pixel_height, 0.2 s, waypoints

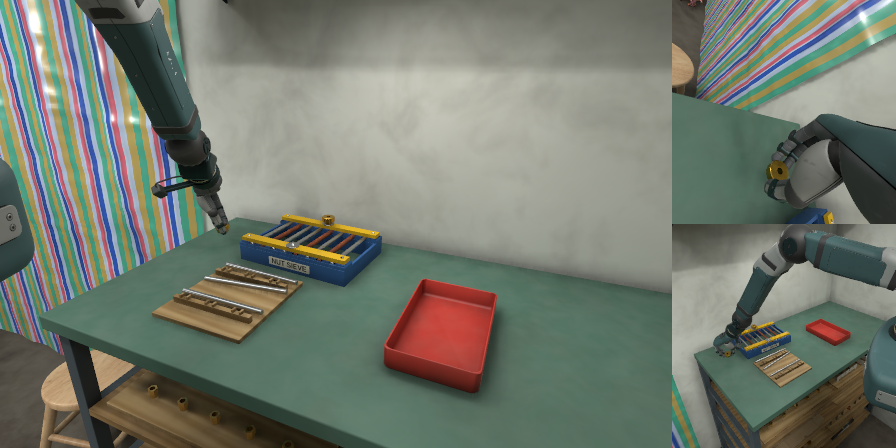R -262 340 879, 28 96 7, -30 2 95, 22, tips 15 27 124, 24 63 126, 6 65 125. Base. Camera 393, 0 36 93, 100 0 0

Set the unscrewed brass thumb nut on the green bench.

R221235026501500500485t502512497i499493498m500494498 B500500500
